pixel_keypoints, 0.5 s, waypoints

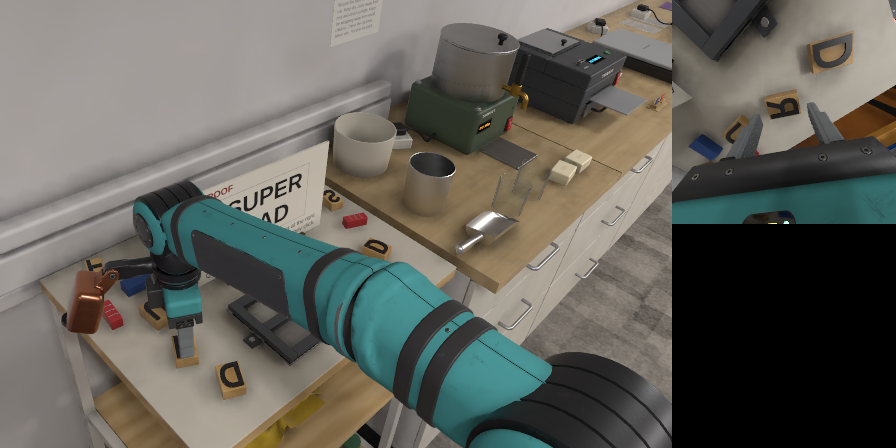R -237 167 896, -11 78 61, 34 61 -72, 63. Camera 759, 11 -78 -61

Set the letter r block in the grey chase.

R344588513
